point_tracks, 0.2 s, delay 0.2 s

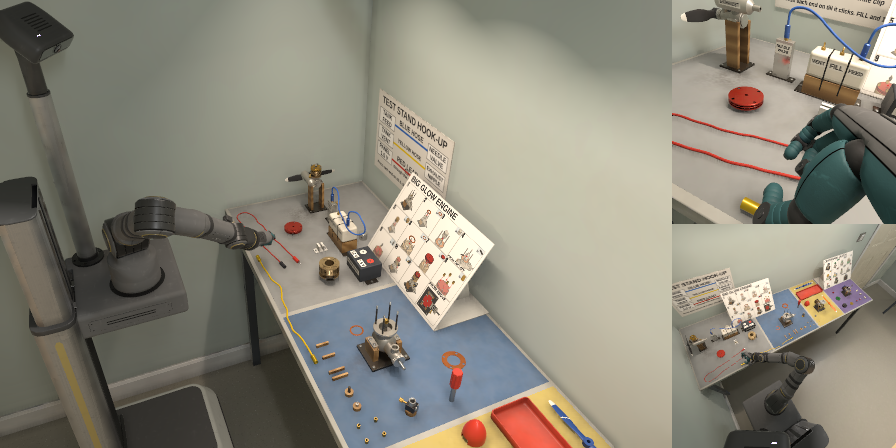R -245 65 1720, -27 37 89, 89 -24 38, 15, tips 14 20 91, 14 59 91, 5 37 62. Base. Camera 1108, 2 -82 -57
0: (264.0, 229.9, 1.613)
1: (252.9, 244.9, 1.713)
2: (263.3, 242.1, 1.726)
3: (0.014, 0.020, 0.091)
4: (0.014, 0.059, 0.091)
5: (0.005, 0.037, 0.062)
base: (0.000, 0.000, 0.000)

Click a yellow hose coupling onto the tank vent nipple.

0: (263.6, 245.3, 1.632)
1: (253.1, 257.3, 1.735)
2: (263.5, 254.7, 1.747)
4: (0.014, 0.060, 0.091)
